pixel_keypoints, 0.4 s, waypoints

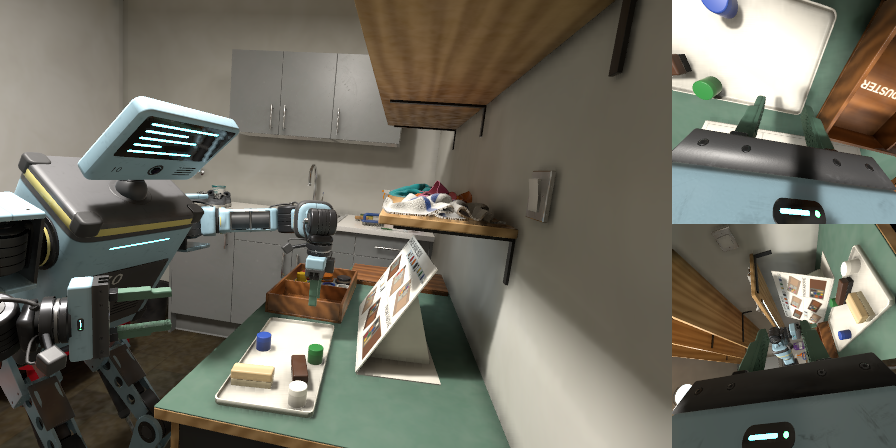R -277 136 585, 86 -1 50, -8 98 15, 44. L -58 199 991, -10 98 16, 10 -15 98, 51. Base. Camera 1259, 9 -98 -15

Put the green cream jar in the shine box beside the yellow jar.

R236640500 L487569371486633377479651369
